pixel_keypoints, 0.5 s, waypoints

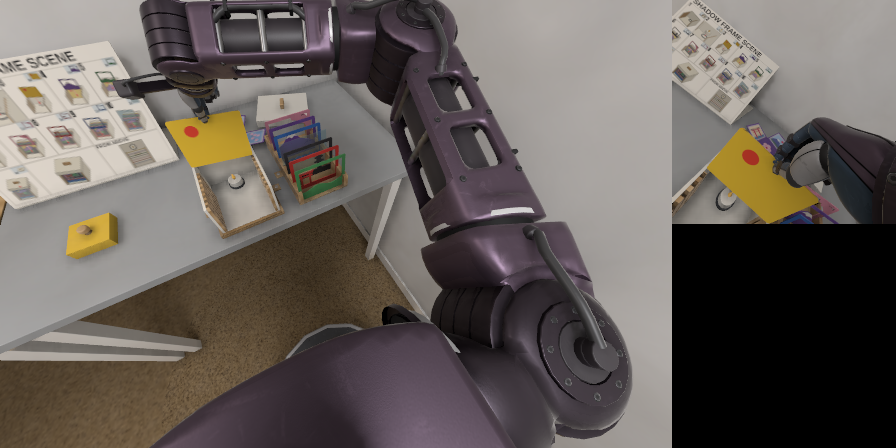R -262 -211 441, -16 40 90, -45 -84 30, 0, tips 13 37 103, 19 45 105, 5 44 105, -8 34 48, -18 34 43. Base. Camera 500, 0 -52 -85

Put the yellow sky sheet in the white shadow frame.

R345253531373354522368340523t505534476i495480489m498480486r500501499l500500500 B500500500
